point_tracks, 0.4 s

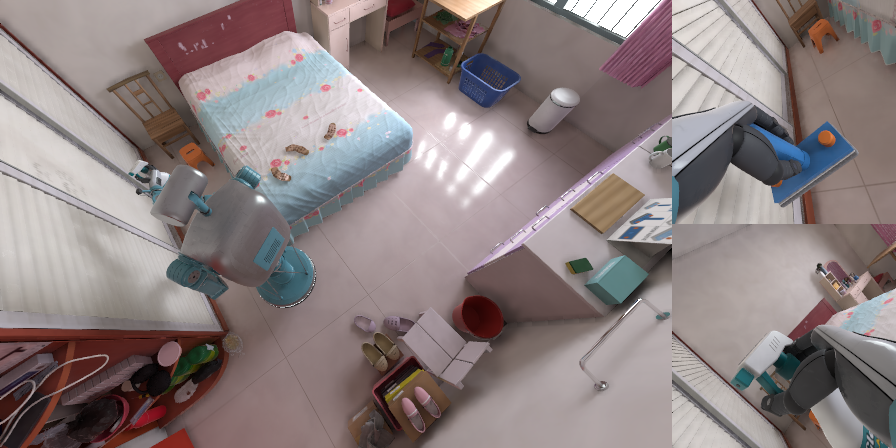R -1007 -273 1284, -91 -36 20, 40 -87 27, 42, tips 14 11 124, 20 71 125, 4 65 125. L -865 205 1637, 4 41 91, 84 48 -26, 21, tips 15 -26 124, 21 -63 125, 4 -62 125. Base. Camera 2123, -4 -40 -91
0: (158.3, 177.7, 1.260)
1: (136.8, 175.2, 1.276)
2: (144.1, 165.4, 1.292)
3: (0.014, 0.011, 0.124)
4: (0.020, 0.071, 0.125)
5: (0.004, 0.065, 0.125)
10: (193.6, 248.3, 1.527)
11: (206.1, 255.7, 1.631)
12: (201.7, 252.4, 1.642)
13: (0.015, -0.026, 0.124)
14: (0.021, -0.063, 0.125)
15: (0.004, -0.062, 0.125)
base: (0.000, 0.000, 0.000)

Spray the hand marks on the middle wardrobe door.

0: (158.2, 177.5, 1.257)
1: (137.6, 173.8, 1.275)
2: (143.1, 166.4, 1.288)
3: (0.016, 0.019, 0.124)
4: (0.021, 0.065, 0.124)
5: (0.005, 0.063, 0.124)
10: (193.6, 248.3, 1.526)
11: (205.3, 255.0, 1.632)
12: (202.4, 253.0, 1.639)
13: (0.018, -0.059, 0.111)
14: (0.020, -0.045, 0.119)
15: (0.005, -0.048, 0.118)
base: (0.063, 0.016, -0.040)
